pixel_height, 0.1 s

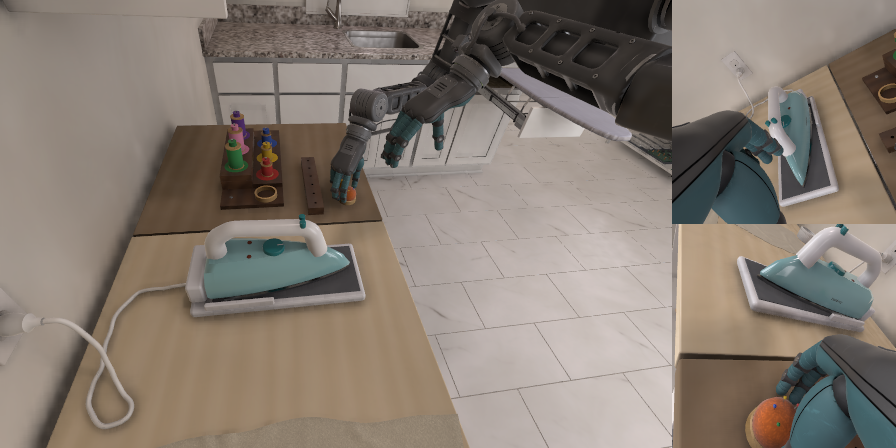R 63 536 713, 0 100 0, -51 0 -86, 57, tips 15 9 125, 24 81 125, 6 81 125, -10 40 66. L 165 313 554, 0 100 0, 91 0 41, 96, tips 15 12 123, 21 -106 124, 4 -106 125, -13 -107 122. Base. Camera 567, 4 68 73, 100 -6 0

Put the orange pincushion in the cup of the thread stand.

R347191028500500500492t500504500i500495500m500495500r500500500 L413149255 B500500500
